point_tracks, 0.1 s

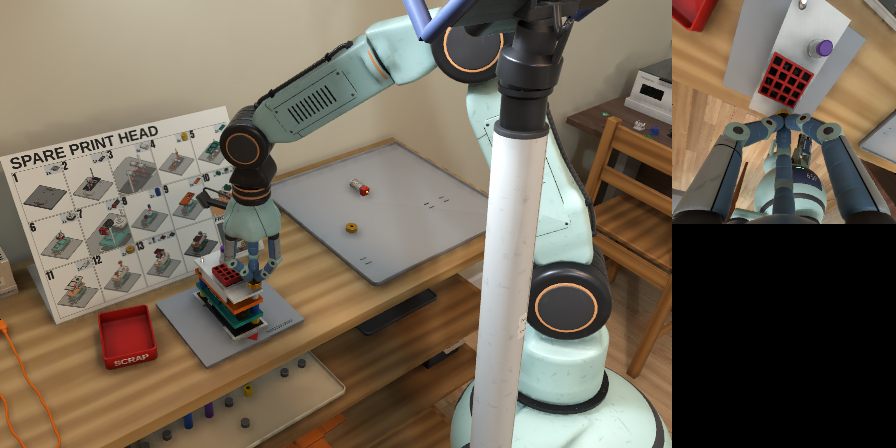R -138 79 1088, -5 82 57, 81 -30 50, 4, tips 0 -10 147, 9 5 147, -9 5 147. Base. Camera 826, 6 -82 -57
0: (251.0, 210.8, 1.019)
1: (246.2, 272.5, 1.082)
2: (258.6, 267.7, 1.093)
3: (0.000, -0.010, 0.147)
4: (0.009, 0.005, 0.147)
5: (-0.009, 0.005, 0.147)
base: (0.000, 0.000, 0.000)

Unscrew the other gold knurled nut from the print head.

0: (251.0, 211.0, 1.019)
1: (245.3, 270.8, 1.085)
2: (259.5, 269.9, 1.089)
3: (0.000, -0.009, 0.147)
